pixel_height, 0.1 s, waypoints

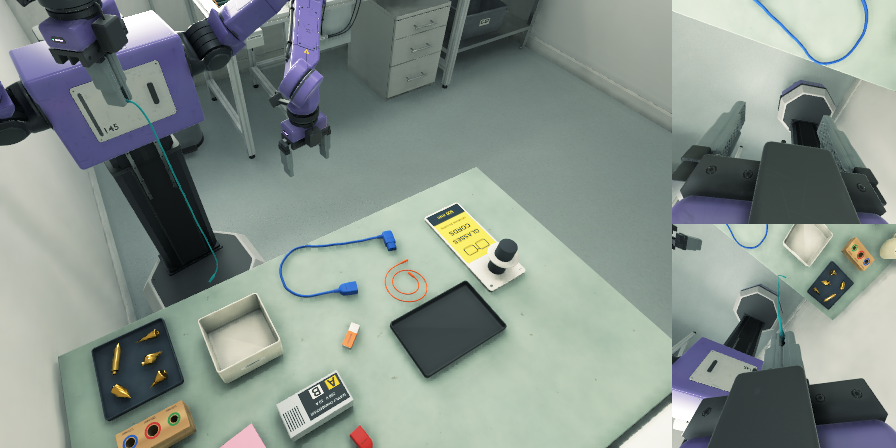R -329 354 530, 0 100 0, -22 0 -97, 5. L -71 672 731, 0 100 0, -80 0 -60, 94. Base. Camera 921, 0 78 62, 100 0 0

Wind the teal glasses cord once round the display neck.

R116094567500500500495 L306160248 B503500504
